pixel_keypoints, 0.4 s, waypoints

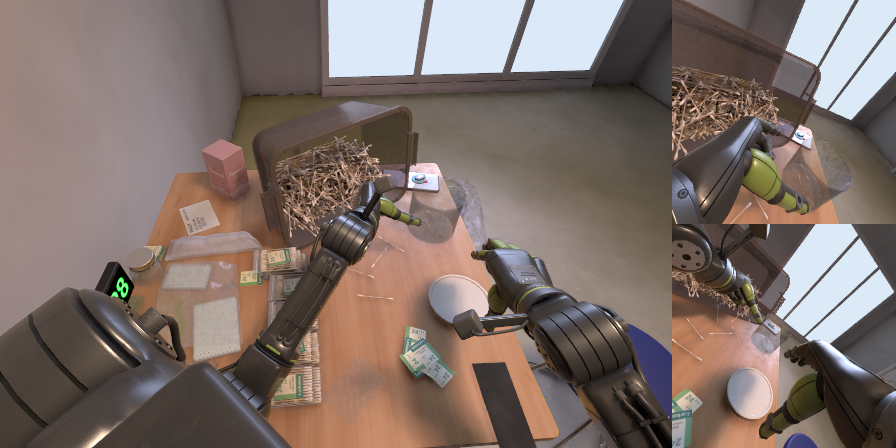R 242 104 578, 5 41 91, 3 -91 41, 96, tips 15 -12 123, 21 106 124, 4 106 125, -13 107 122, -28 104 102. L 133 -44 738, 79 6 61, 42 67 -61, 71, tips 15 12 123, 15 -105 124, 6 -44 74, -10 -40 66, -22 -39 60. Camera 603, 0 -71 -71

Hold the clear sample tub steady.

R678560500652649500642544500 L520465509578491503550449510t500500500i500500501m500500500r500500500l500500499
